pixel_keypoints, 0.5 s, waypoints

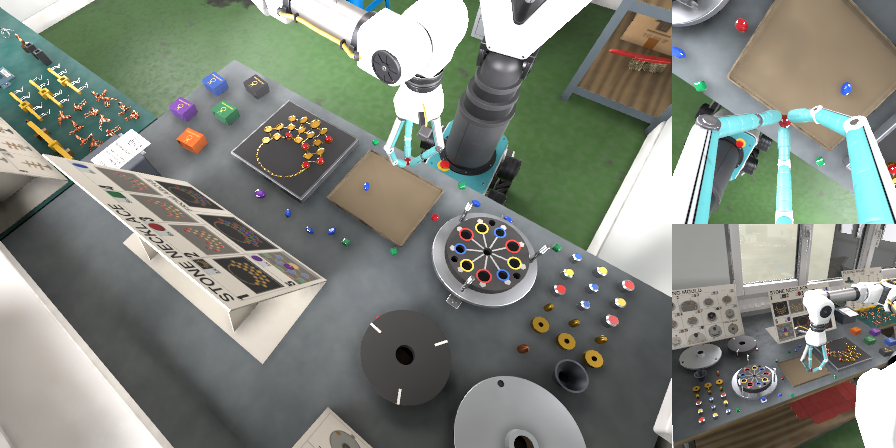R 154 -137 741, 7 47 88, -86 -42 29, 11, tips 0 -10 199, 10 6 200, -12 7 200. Base. Camera 668, -7 -46 -88

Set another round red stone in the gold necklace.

R478279592489345583481341578t500504499i495498499m505497498 B500500500
